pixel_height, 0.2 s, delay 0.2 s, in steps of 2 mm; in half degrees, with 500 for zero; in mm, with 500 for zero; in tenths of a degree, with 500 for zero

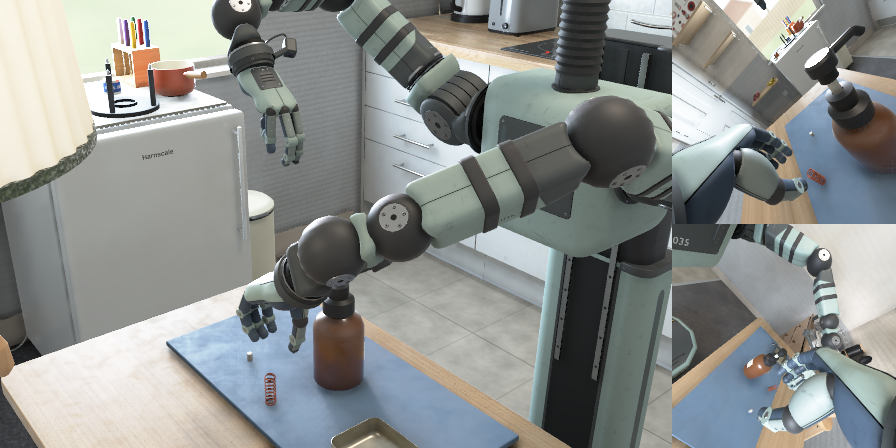R -78 336 1014, 0 100 -1, 53 -1 -85, 44, tips 12 11 104, 20 67 105, 5 67 106, -8 34 55. L -68 498 793, -1 99 15, 73 11 -68, 31, tips 12 -17 105, 18 -61 105, 4 -61 105, -10 -61 102. Base. Camera 1417, 0 40 91, 100 0 0

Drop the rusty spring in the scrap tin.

R280150540500500500501t499500501i500500500m500500500r500500500 L270351444484517501499t500500500i500500500r500500500 B500500500
